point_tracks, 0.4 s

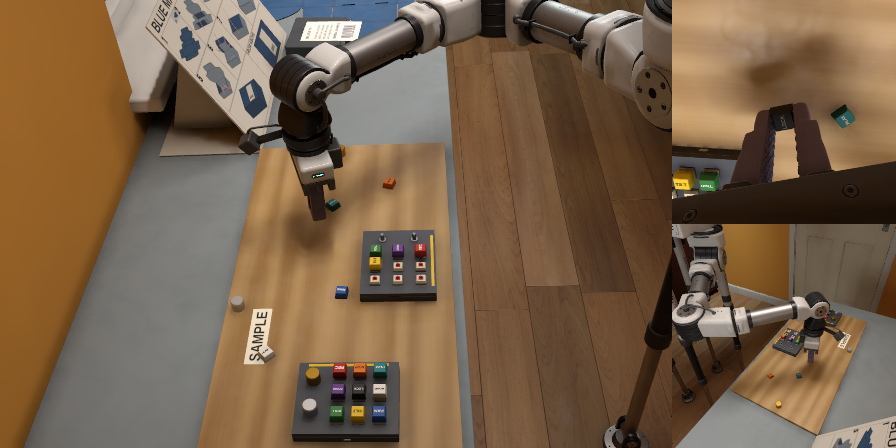R -30 -26 1249, 9 73 67, -24 -64 73, 17. Base. Camera 885, -9 -74 -67
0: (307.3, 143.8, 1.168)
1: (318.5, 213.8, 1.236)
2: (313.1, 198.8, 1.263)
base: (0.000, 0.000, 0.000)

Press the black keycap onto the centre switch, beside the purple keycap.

0: (345.1, 159.2, 1.126)
1: (348.1, 227.1, 1.200)
2: (356.0, 219.3, 1.211)
